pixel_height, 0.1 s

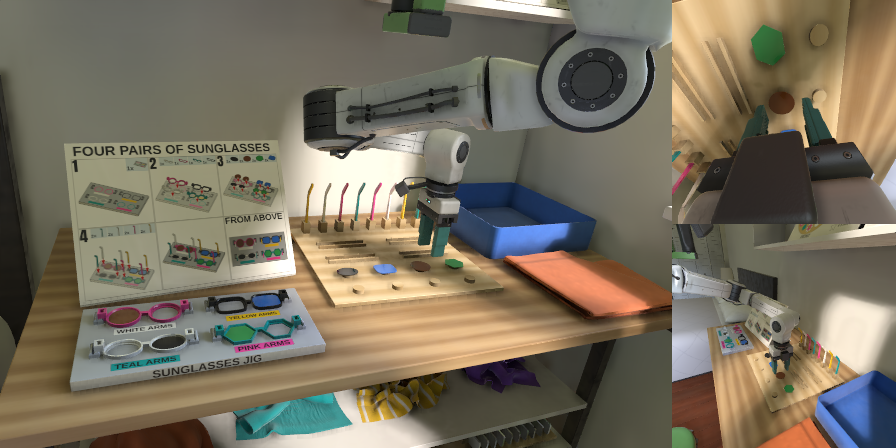R 255 432 993, 0 100 0, 32 0 -95, 50. Base. Camera 508, 3 37 93, 100 -9 0

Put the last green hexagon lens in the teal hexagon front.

R447244072500500500500 B500500500
